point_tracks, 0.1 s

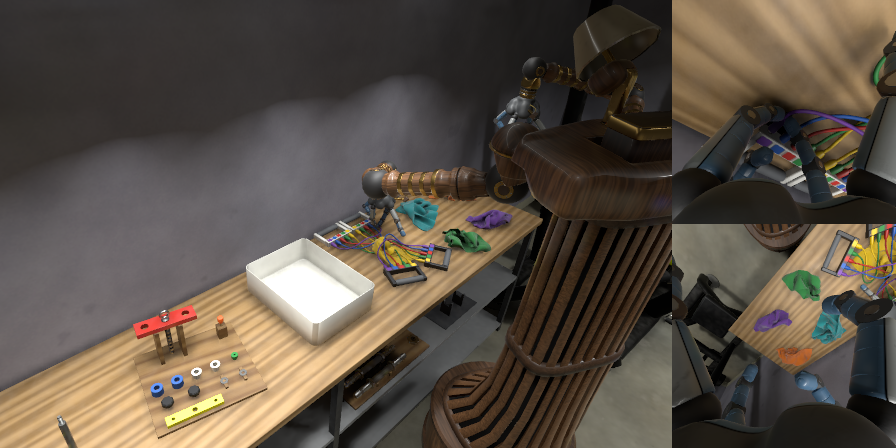R 714 -333 1812, -5 84 54, -70 -42 58, 163, tips 0 -148 155, 80 0 179, 0 35 132, -80 0 179. L 199 0 2141, -10 86 51, 70 42 -58, 163, tips 0 148 155, 12 0 179, 0 -34 132, -12 1 178. Base. Camera 1170, 5 -84 -54
0: (521.5, 110.8, 1.747)
1: (535.1, 147.3, 1.759)
2: (492.8, 133.0, 1.866)
3: (0.000, -0.148, 0.155)
4: (0.080, 0.000, 0.179)
5: (0.000, 0.035, 0.132)
6: (-0.080, 0.000, 0.179)
10: (380.7, 200.7, 2.081)
11: (391.9, 231.4, 2.089)
12: (362.8, 215.1, 2.194)
13: (0.000, 0.148, 0.155)
14: (0.012, 0.000, 0.179)
15: (0.000, -0.034, 0.132)
16: (-0.012, 0.001, 0.178)
base: (0.000, 0.000, 0.000)

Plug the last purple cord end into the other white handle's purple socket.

0: (521.4, 110.8, 1.748)
1: (535.0, 147.3, 1.759)
2: (492.7, 133.1, 1.866)
10: (380.6, 200.8, 2.082)
11: (391.6, 231.5, 2.090)
12: (362.6, 215.0, 2.196)
14: (0.019, 0.000, 0.180)
15: (0.000, -0.034, 0.133)
16: (-0.017, 0.001, 0.178)
